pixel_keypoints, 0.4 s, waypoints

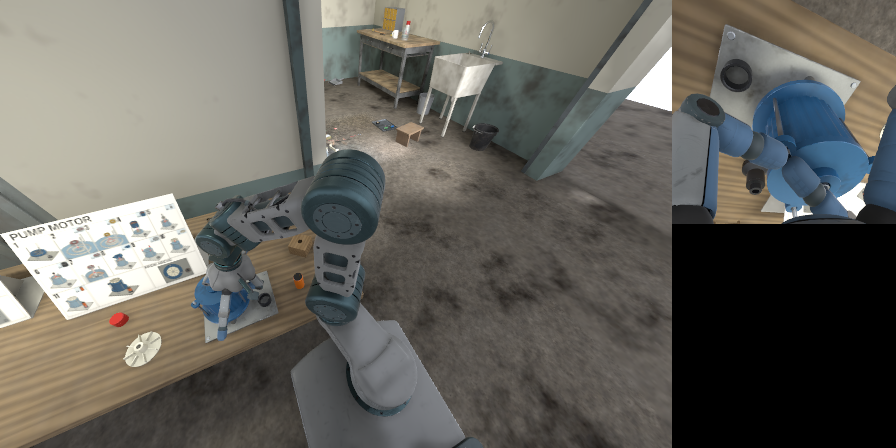R -285 188 639, -22 64 74, -97 -13 -19, 2, tips 0 -10 126, 124 0 138, 0 11 127, -128 0 134. Base. Camera 734, 0 -67 -74

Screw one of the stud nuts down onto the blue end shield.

R395566502401599494399593509t500501500i500500500m500496497r500500500 B500500500
